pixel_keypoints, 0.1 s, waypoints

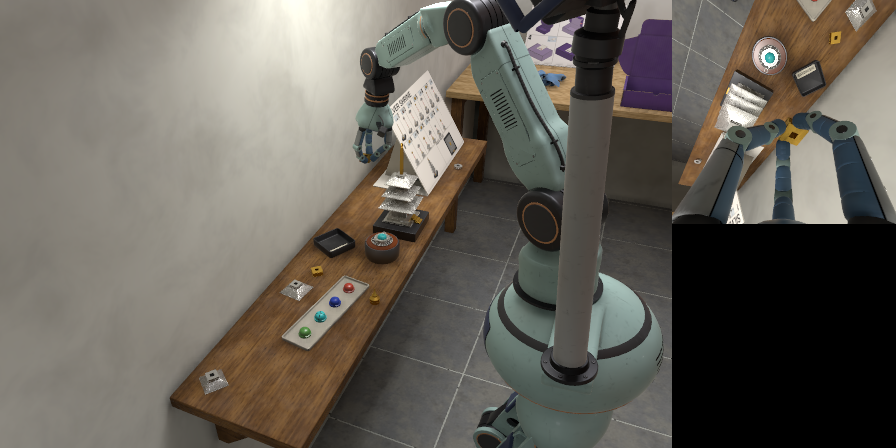R 91 -177 1525, -5 81 58, -93 -26 27, 17, tips 0 -6 146, 18 9 146, -21 11 146. Base. Camera 961, -5 -84 -54

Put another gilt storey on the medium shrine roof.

R555302517553368518546365515t500504497i493497497m507497497 B500500500
